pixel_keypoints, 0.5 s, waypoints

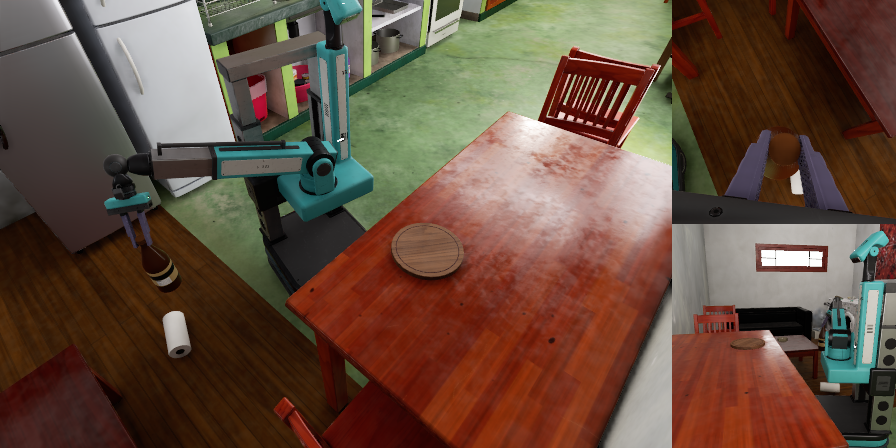R -662 64 1313, 14 93 34, -98 18 -11, 33. Camera 1711, -5 -70 -72

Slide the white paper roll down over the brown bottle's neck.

R302467358318523361311525364
